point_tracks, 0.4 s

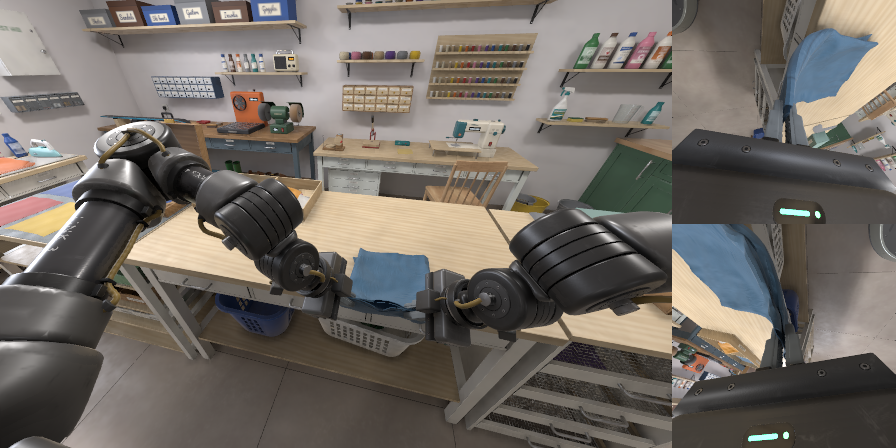R 152 177 454, -31 42 85, -20 85 -49, 6. L 27 160 477, 48 52 71, 19 -85 49, 6. Base. Camera 1451, 0 -82 -57
0: (456.0, 304.0, 0.352)
1: (410.3, 303.9, 0.460)
2: (409.9, 317.3, 0.448)
10: (317.8, 279.1, 0.392)
11: (348.8, 292.1, 0.483)
12: (346.8, 304.5, 0.471)
base: (0.000, 0.000, 0.000)

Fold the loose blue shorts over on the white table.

0: (460.1, 303.2, 0.336)
1: (411.7, 306.0, 0.442)
2: (411.4, 320.0, 0.428)
10: (315.9, 277.7, 0.376)
11: (347.8, 294.1, 0.466)
12: (345.6, 307.0, 0.452)
base: (0.000, 0.000, -0.001)
